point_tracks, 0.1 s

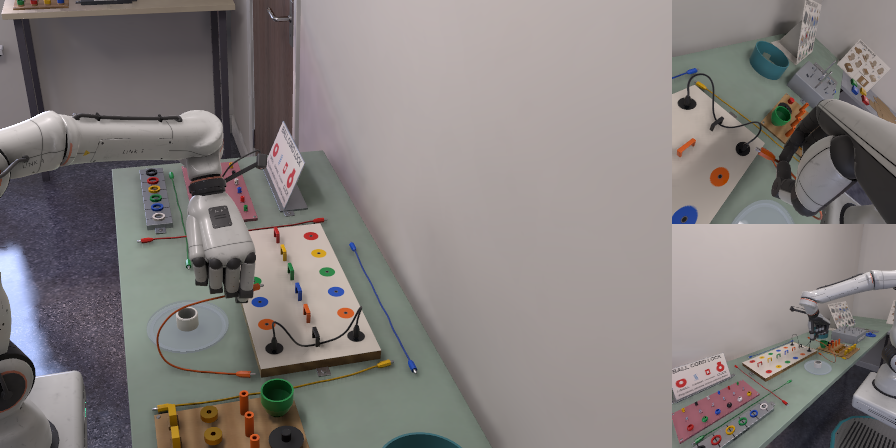R -183 132 1421, -4 85 53, 38 50 -77, 0, tips 24 56 155, 26 74 157, 9 64 89, -15 61 79, -31 59 72. Base. Camera 1002, 4 -85 -53
0: (232.6, 240.3, 1.357)
1: (232.9, 292.3, 1.429)
2: (236.0, 298.6, 1.413)
3: (0.024, 0.056, 0.155)
4: (0.026, 0.074, 0.157)
5: (0.009, 0.064, 0.089)
6: (-0.015, 0.061, 0.079)
7: (-0.031, 0.059, 0.072)
base: (0.000, 0.000, 0.000)

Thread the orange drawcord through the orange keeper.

0: (244.5, 251.4, 1.395)
1: (244.7, 301.5, 1.466)
2: (247.3, 307.9, 1.450)
3: (0.025, 0.065, 0.150)
4: (0.028, 0.066, 0.152)
7: (-0.030, 0.059, 0.073)
